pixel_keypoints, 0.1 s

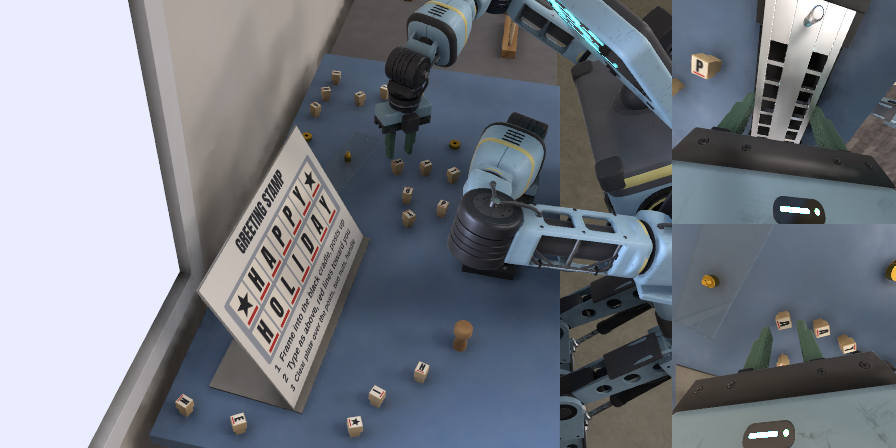R 139 -162 1568, -2 72 69, 92 -26 30, 35. L 323 -13 1454, -10 72 69, 97 23 -9, 76. Base. Camera 1033, 2 -72 -69

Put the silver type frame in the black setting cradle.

R566320500551393500573384500 L672423503676497503637483502
